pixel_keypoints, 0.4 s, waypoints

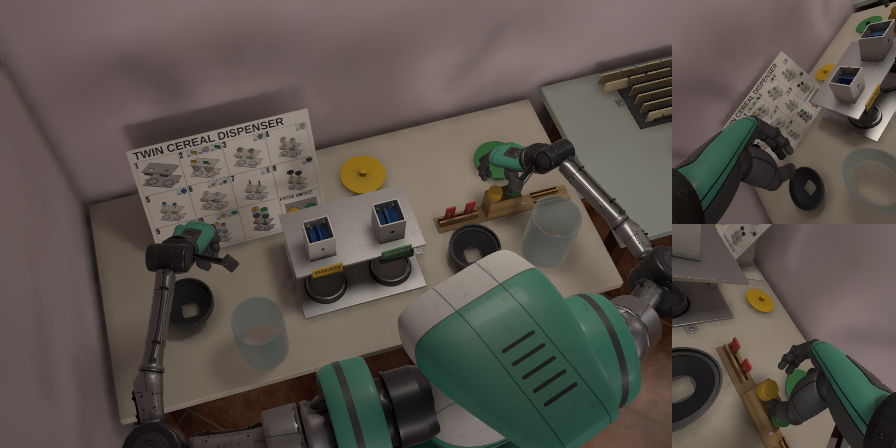R 378 -98 1861, 2 51 86, -72 -59 37, 45, tips 15 17 124, 24 77 125, 7 77 125, -10 40 66, -21 39 59. L -254 70 1584, 1 51 86, -16 85 -50, 11, tips 15 -34 124, 24 -60 126, 6 -60 125, -10 -40 66, -21 -39 59. Base. Camera 2464, -2 -50 -86

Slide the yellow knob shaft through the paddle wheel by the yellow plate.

R665407518666460518647439516t500500500i500500500m500500500r500500500l500500500 L363506500371563499375539501t500500500i500500500m500500500r500500500l500500500 B500500500
